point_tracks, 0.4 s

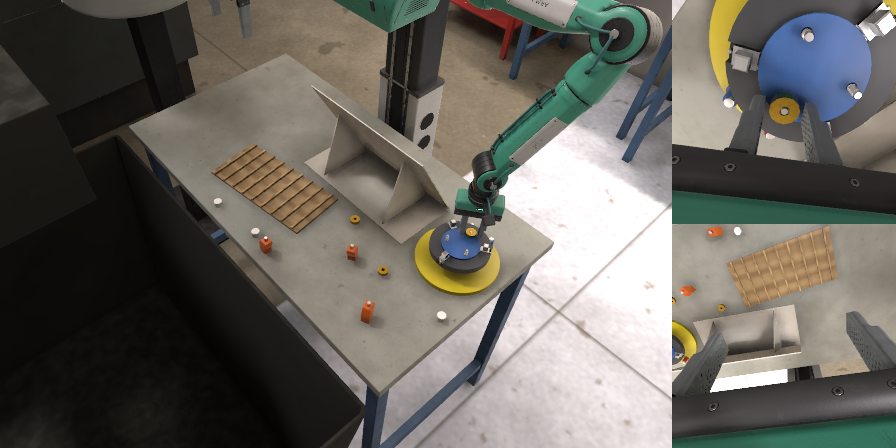R -229 -443 1194, 1 64 76, -65 -58 49, 110. L 343 16 1386, 0 65 76, -98 -17 14, 34. Base. Camera 2023, -1 -65 -76
0: (220.8, -36.4, 1.102)
1: (246.8, 31.3, 1.162)
2: (213.7, 7.6, 1.226)
10: (480.4, 197.1, 1.294)
11: (459.9, 227.6, 1.390)
12: (481.6, 231.3, 1.382)
base: (0.000, 0.000, 0.000)

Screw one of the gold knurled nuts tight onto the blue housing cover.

0: (220.8, -36.4, 1.102)
1: (246.8, 31.4, 1.161)
2: (213.7, 7.6, 1.226)
10: (480.3, 197.1, 1.294)
11: (463.3, 234.8, 1.375)
12: (477.9, 224.5, 1.397)
